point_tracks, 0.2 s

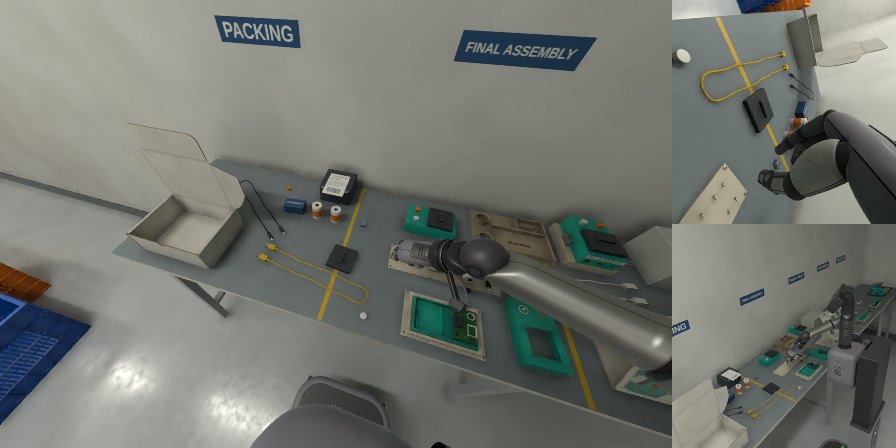R 170 92 559, 10 28 95, -94 -29 19, 12, tips 13 22 105, 13 57 105, 5 37 62, -8 34 55. Base. Camera 620, 0 -64 -77
0: (414.5, 252.0, 0.445)
1: (409.5, 261.8, 0.556)
2: (396.6, 257.6, 0.562)
3: (0.013, 0.022, 0.105)
4: (0.013, 0.057, 0.105)
5: (0.005, 0.037, 0.062)
6: (-0.008, 0.034, 0.055)
base: (0.000, 0.000, 0.000)

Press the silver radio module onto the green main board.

0: (415.0, 252.3, 0.444)
1: (409.7, 261.9, 0.556)
2: (397.0, 257.8, 0.562)
3: (0.013, 0.021, 0.104)
4: (0.012, 0.057, 0.105)
